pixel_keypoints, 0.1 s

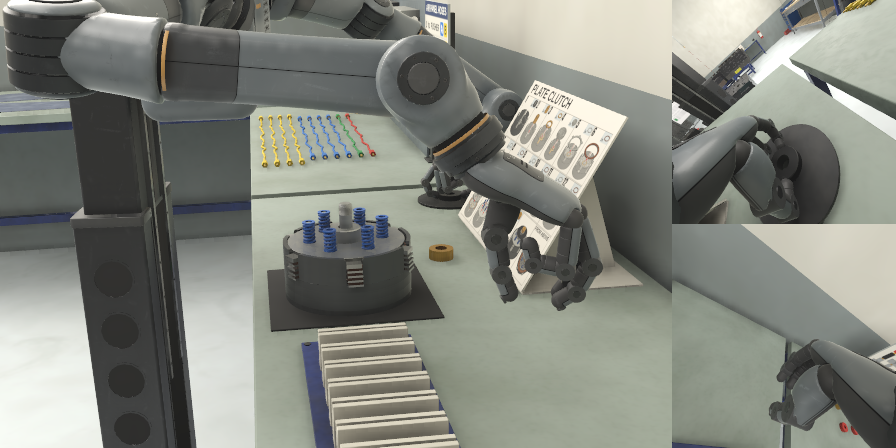R 183 58 780, 3 95 30, 98 3 -20, 29, tips 17 24 124, 26 70 125, 6 70 125, -13 40 67. L 245 -53 1802, 3 96 29, 99 -7 12, 24, tips 16 -19 108, 27 -76 109, 6 -44 64, -13 -42 57. Base. Camera 493, -4 -96 -29

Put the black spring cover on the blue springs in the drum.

R701404499t500500500i500501500m500499500r500500500 L614373498620456497606457498t504478493i498521491m500499500r500499499 B500500500
